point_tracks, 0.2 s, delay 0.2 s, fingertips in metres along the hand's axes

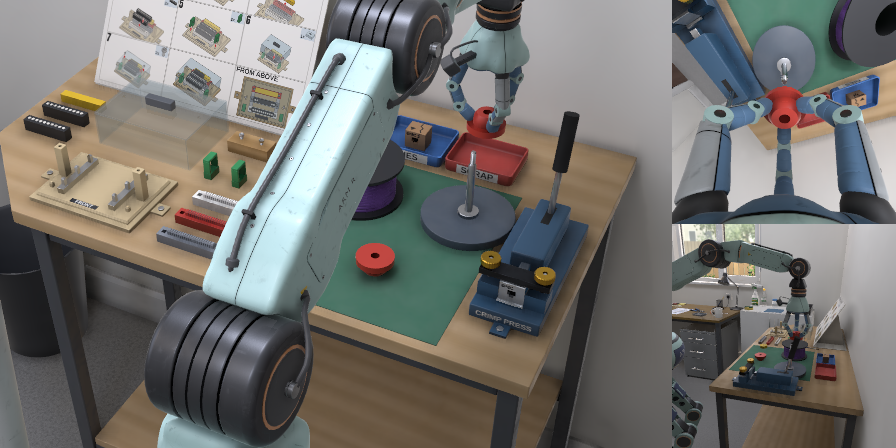R 217 -157 1524, 0 78 63, -20 -62 76, 32, tips 0 -23 146, 21 12 146, -21 12 146. Base. Camera 1024, 0 -78 -63
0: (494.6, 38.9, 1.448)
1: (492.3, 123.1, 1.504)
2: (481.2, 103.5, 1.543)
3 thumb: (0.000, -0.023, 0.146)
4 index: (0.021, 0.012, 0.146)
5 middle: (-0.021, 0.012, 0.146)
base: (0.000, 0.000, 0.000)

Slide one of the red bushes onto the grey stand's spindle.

0: (483.8, 55.0, 1.448)
1: (480.5, 135.7, 1.510)
2: (472.7, 121.3, 1.538)
3 thumb: (0.000, -0.009, 0.139)
4 index: (0.004, 0.000, 0.137)
5 middle: (-0.004, 0.002, 0.136)
